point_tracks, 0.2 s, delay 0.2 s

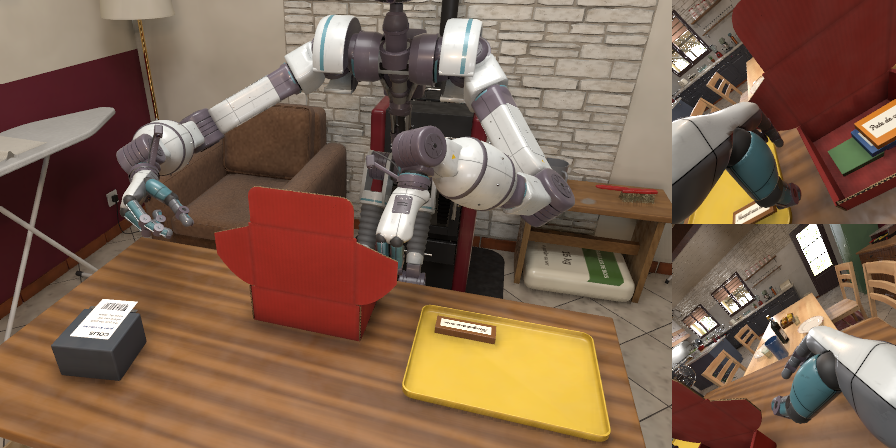R -332 3 1036, 79 58 -20, -50 41 -76, 19, tips 21 30 154, 23 86 155, 9 54 93. L 112 95 1017, 1 88 48, 30 -46 84, 46, tips 22 -13 153, 22 -104 155, 9 -55 93. Base. Camera 699, -1 -88 -48
0: (132.3, 191.2, 1.060)
1: (180.6, 220.4, 1.051)
2: (166.4, 228.4, 1.021)
3: (0.021, 0.030, 0.154)
4: (0.023, 0.086, 0.155)
5: (0.009, 0.054, 0.093)
10: (393.3, 217.3, 0.960)
11: (394.0, 261.4, 1.045)
12: (387.1, 278.8, 0.990)
13: (0.022, -0.013, 0.153)
14: (0.022, -0.104, 0.155)
15: (0.009, -0.055, 0.093)
base: (0.000, 0.000, 0.000)

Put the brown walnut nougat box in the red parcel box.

0: (132.3, 191.0, 1.060)
1: (180.6, 220.2, 1.051)
2: (166.3, 228.2, 1.020)
10: (446.9, 234.8, 0.945)
11: (442.8, 278.0, 1.030)
12: (438.5, 296.7, 0.975)
15: (0.009, -0.054, 0.092)
